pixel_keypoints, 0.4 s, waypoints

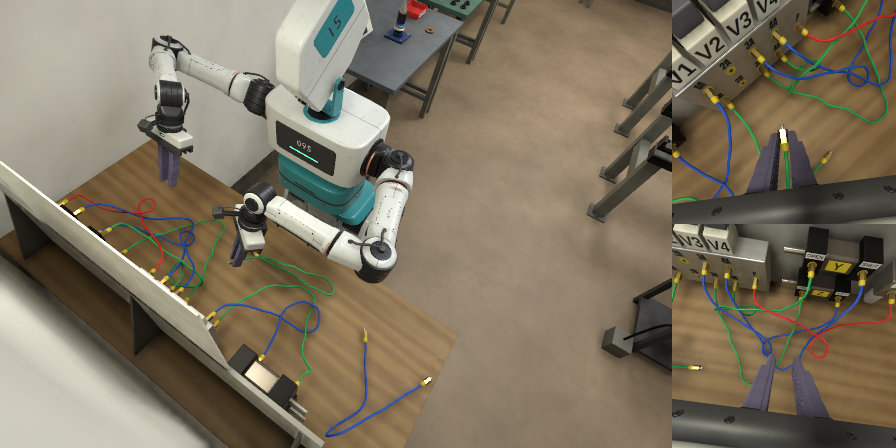R -488 -130 1077, -29 76 58, -82 -51 25, 26. L -279 99 1035, -40 62 68, -36 -79 50, 15. Base. Camera 1095, 9 -57 -82

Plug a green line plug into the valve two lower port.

R334378500338438500327427500 L382526464375569454380576464 B500500500
